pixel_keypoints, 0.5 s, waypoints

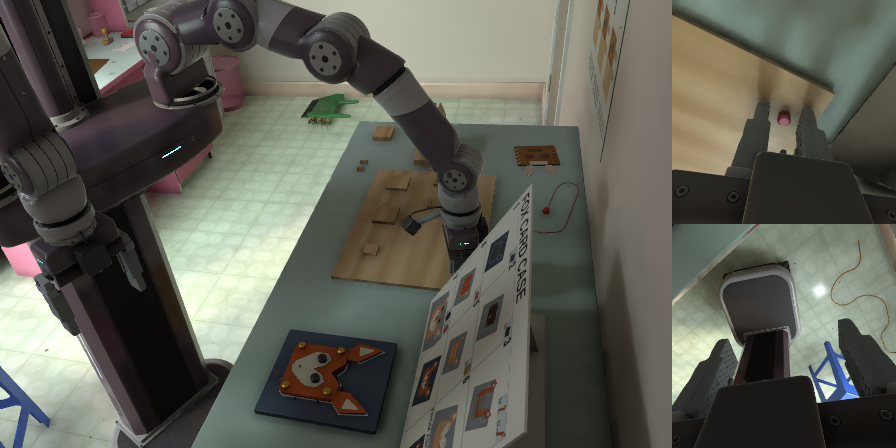R -322 108 808, 11 80 59, -65 50 -57, 94. L 226 91 1067, 12 80 58, -1 59 -81, 27. Base. Camera 746, -11 -80 -59

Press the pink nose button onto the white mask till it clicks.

R237512500 L621486492621571503619561483 B500500500
